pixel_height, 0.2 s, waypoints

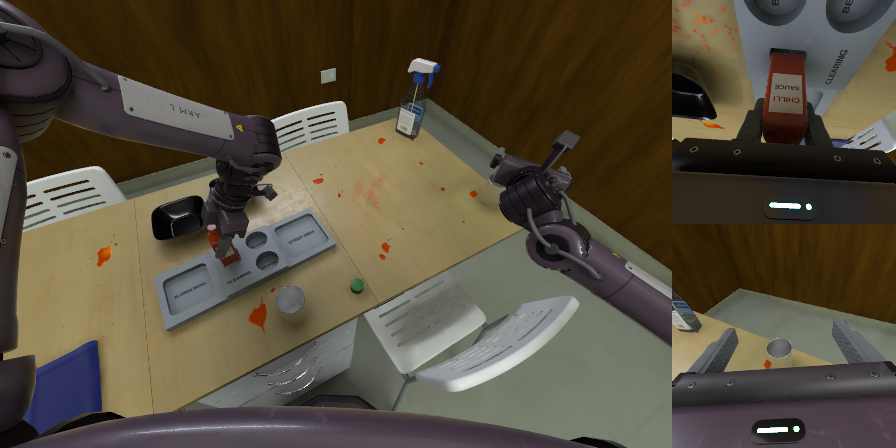R 414 390 470, 51 29 81, 85 0 -53, 110. L -266 521 346, -42 87 -26, 52 0 -85, 39. Base. Camera 611, 0 79 61, 100 0 0

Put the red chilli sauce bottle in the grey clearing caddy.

R529162221500500500500 L217245085500500500494 B500500500
